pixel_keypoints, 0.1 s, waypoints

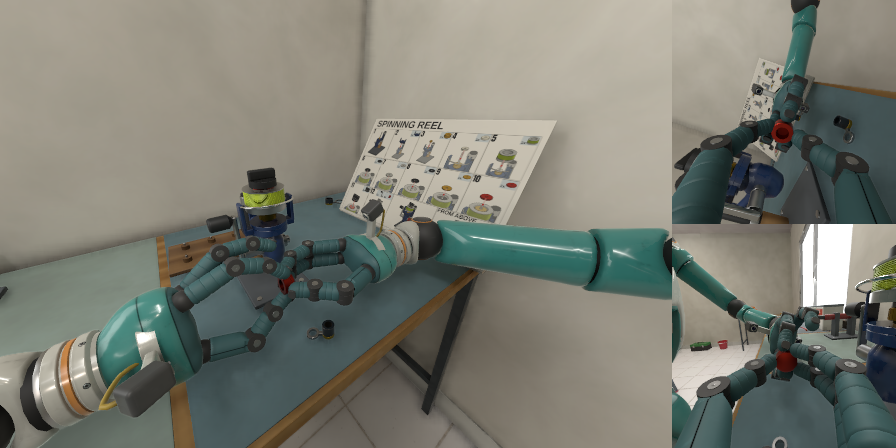R -49 68 269, -84 19 -51, -54 -36 76, 14, tips 0 -16 144, 12 15 146, -12 17 146. L -70 75 265, 79 -27 55, 20 96 18, 32, tips 0 16 146, 12 -18 147, -12 -48 147. Base. Head -46 26. Camera 272, 0 -90 -43

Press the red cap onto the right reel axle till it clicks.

R534544500462591521455577481t500511495i500490497m500490497 L315677497446625502434558498t500505499i500496499m500500499 B500500500 E502500
